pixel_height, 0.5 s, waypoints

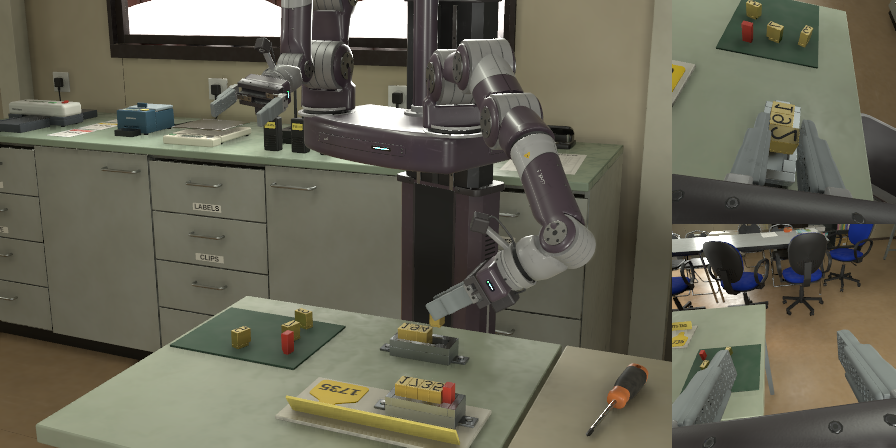R -191 252 1740, -46 29 -84, -89 -13 44, 94. L 155 495 1319, -76 55 34, 41 1 91, 27. Base. Camera 578, 0 26 96, 100 1 0

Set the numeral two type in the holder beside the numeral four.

R238112325500500500500 L442305082500502499474 B500500500
